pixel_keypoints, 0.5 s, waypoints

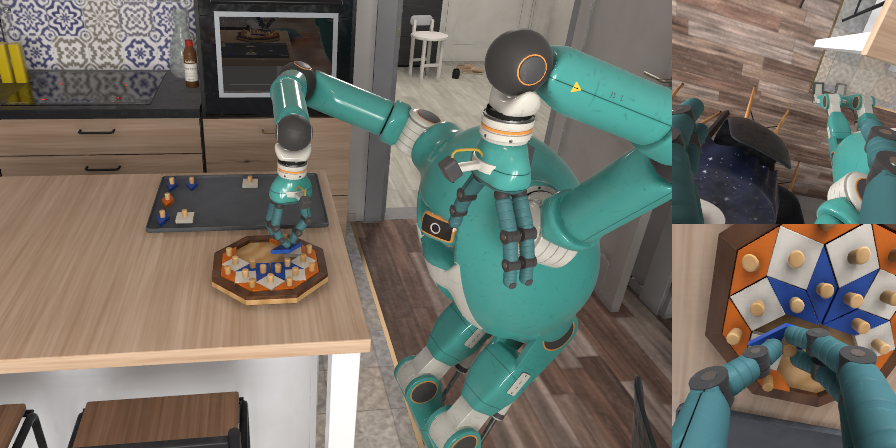R -101 29 1246, -8 89 46, -87 16 -46, 3, tips 0 -9 146, 12 8 147, -12 12 147. L 194 26 758, -3 88 48, -34 -46 82, 126, tips 0 75 145, 12 -74 147, -12 -74 147. Base. Camera 702, 3 -88 -48

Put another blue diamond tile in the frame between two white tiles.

R455458508456532507448534510t500504498i500499499m500497499 B500500500
